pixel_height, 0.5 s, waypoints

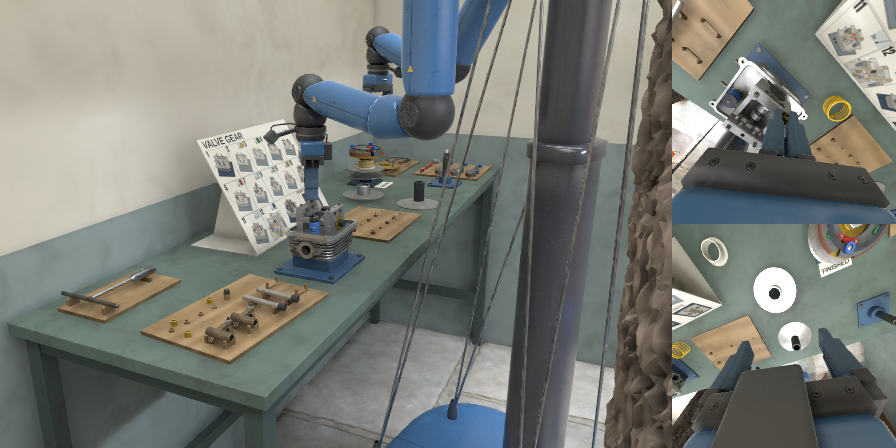R 126 219 1827, 0 100 0, 60 0 80, 94. L -56 326 1275, 0 100 0, -13 0 99, 9. Base. Camera 484, 0 30 95, 100 0 0

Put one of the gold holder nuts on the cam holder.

R376114265 L311193157500580500492 B500500500
